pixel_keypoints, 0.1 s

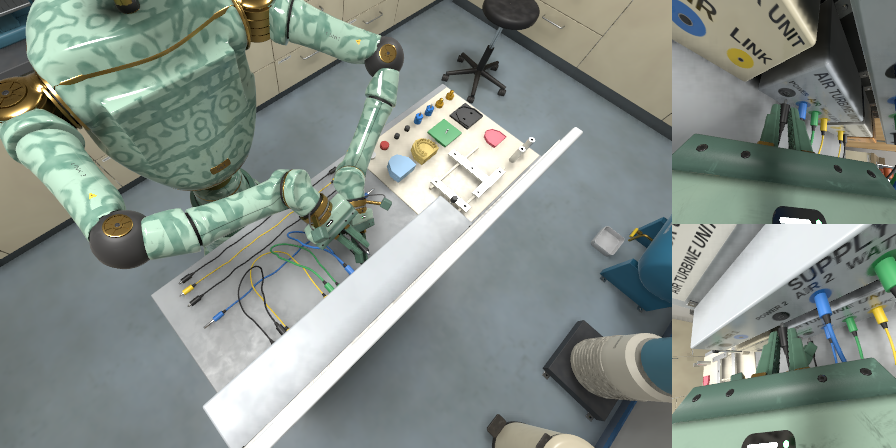R 55 49 734, 69 56 45, -68 72 14, 13. L 67 87 851, 15 98 15, -54 21 -81, 12. Base. Camera 855, 4 -42 -91

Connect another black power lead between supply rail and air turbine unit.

R486487499527527501520536499 L519482499523551506526547494 B500500500
